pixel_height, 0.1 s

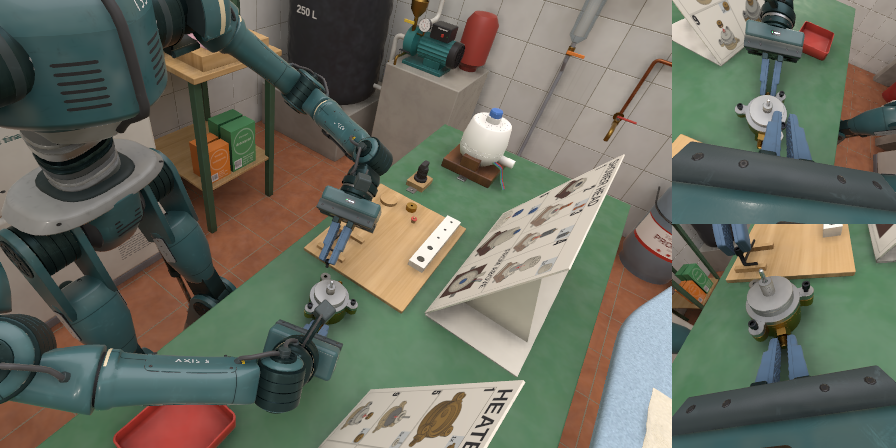R 43 634 398, 27 60 75, 94 0 -34, 11. L 54 555 505, -33 60 -73, -91 0 41, 9. Base. Camera 652, 8 68 73, 99 -12 0

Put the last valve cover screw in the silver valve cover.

R317329018500500500489 L327263075500501500491 B500500500
